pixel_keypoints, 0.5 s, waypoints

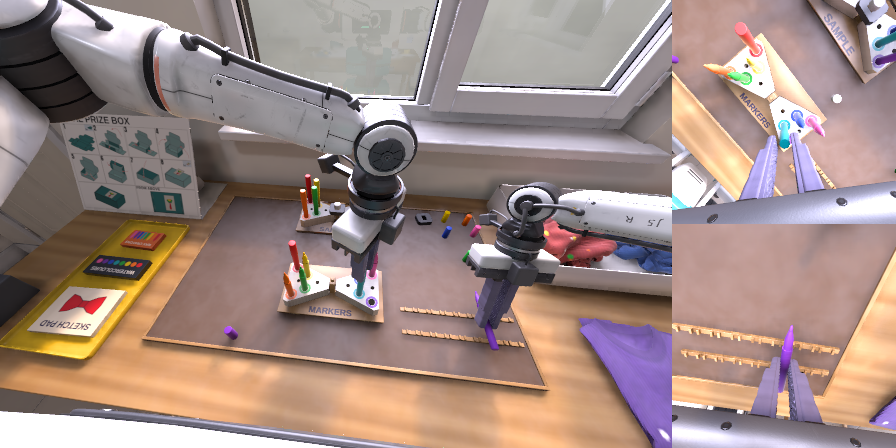R 316 202 470, -4 92 39, 99 7 -7, 12. L 51 85 427, 1 68 74, 59 -60 55, 21. Base. Camera 528, 0 -68 -73

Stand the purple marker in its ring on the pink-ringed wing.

R686556337653622408662621417 L471488364488552388472576385 B500500500
